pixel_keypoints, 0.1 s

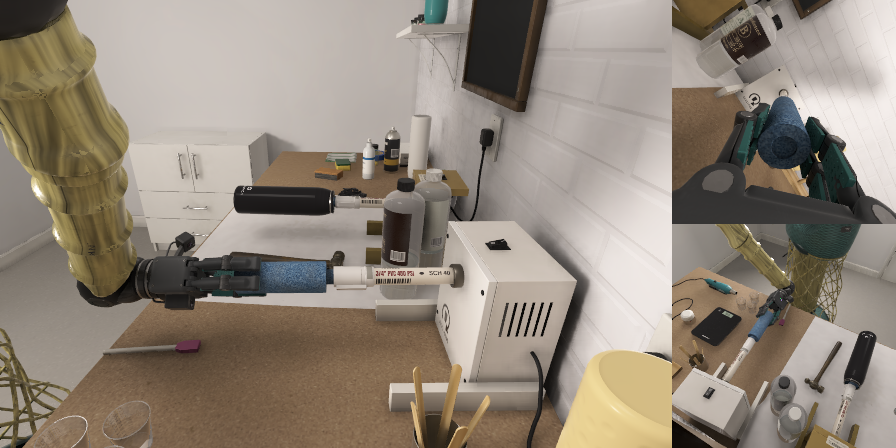R -134 86 597, 100 -1 0, 0 -33 -94, 48. Camera 504, -1 -90 -43

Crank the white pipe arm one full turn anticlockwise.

R342578499420594481414561520
